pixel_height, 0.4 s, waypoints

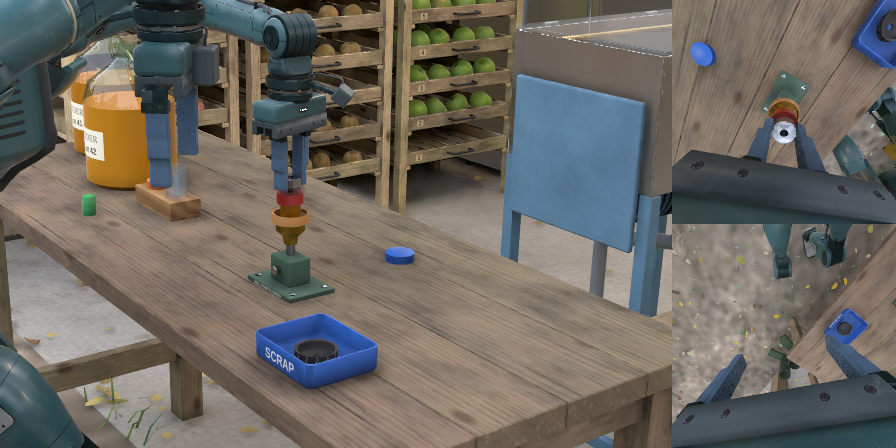R -158 295 1089, 1 100 0, 9 0 100, 110. L -62 455 1569, 0 100 0, -63 0 -78, 30. Base. Camera 622, 0 32 95, 100 -1 0

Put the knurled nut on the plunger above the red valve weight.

L289178168500500500513 B500500500
